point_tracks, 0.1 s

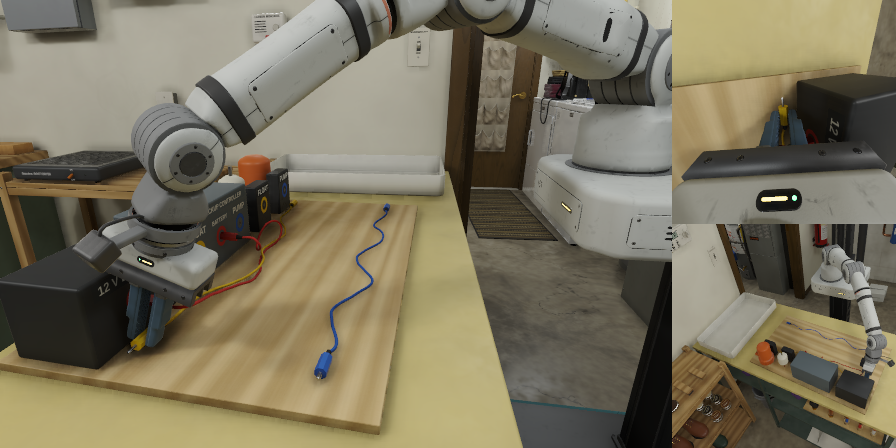R -219 122 479, -31 87 38, -93 -37 8, 13. Base. Camera 308, -2 -94 -33
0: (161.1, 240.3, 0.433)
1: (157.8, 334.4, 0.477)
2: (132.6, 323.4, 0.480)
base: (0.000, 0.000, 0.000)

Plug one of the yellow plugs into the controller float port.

0: (183.8, 221.1, 0.401)
1: (177.9, 322.4, 0.447)
2: (161.7, 315.5, 0.449)
